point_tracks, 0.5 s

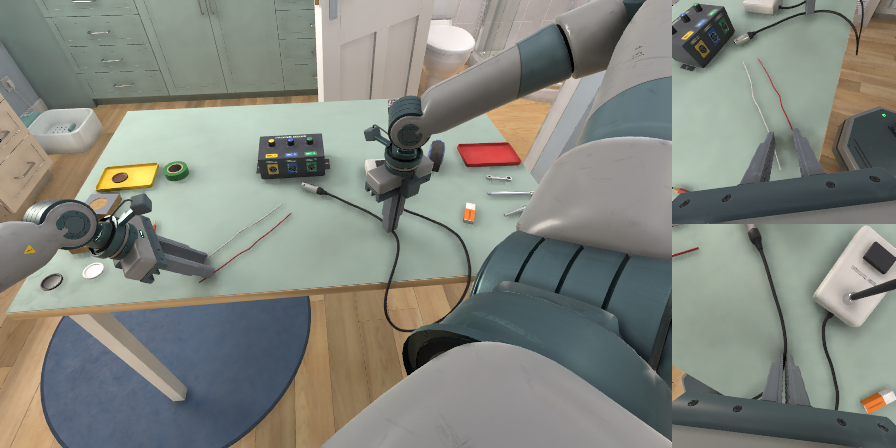R 122 1 773, -1 67 75, 86 -38 35, 5. L -275 83 706, 47 32 82, 55 62 -56, 33. Camera 1398, 0 -67 -74
0: (396.7, 183.3, 0.684)
1: (384.5, 225.4, 0.769)
2: (393.5, 221.1, 0.778)
10: (148.6, 248.0, 0.607)
11: (206.3, 272.3, 0.691)
12: (197.8, 254.7, 0.720)

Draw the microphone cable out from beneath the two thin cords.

0: (398.2, 184.1, 0.683)
1: (387.1, 225.9, 0.768)
2: (394.3, 222.4, 0.775)
10: (148.6, 248.7, 0.608)
11: (206.3, 272.9, 0.691)
12: (197.7, 255.3, 0.721)
